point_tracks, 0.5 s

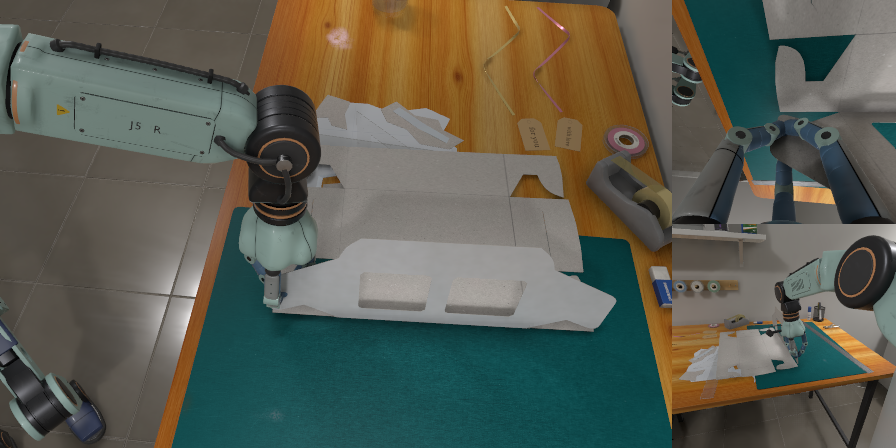R -76 85 748, -9 69 72, 80 48 -36, 0, tips 0 -5 145, 6 3 146, -7 4 145. Camera 720, 0 -58 -82
0: (278.5, 225.0, 0.662)
1: (270.7, 284.7, 0.751)
2: (282.5, 292.6, 0.744)
3: (0.000, -0.005, 0.145)
4: (0.006, 0.003, 0.146)
5: (-0.007, 0.004, 0.145)

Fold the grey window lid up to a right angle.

0: (278.4, 227.1, 0.660)
1: (270.6, 285.3, 0.751)
2: (282.5, 293.3, 0.744)
3: (0.000, -0.001, 0.142)
4: (-0.002, -0.001, 0.141)
5: (-0.001, 0.001, 0.141)
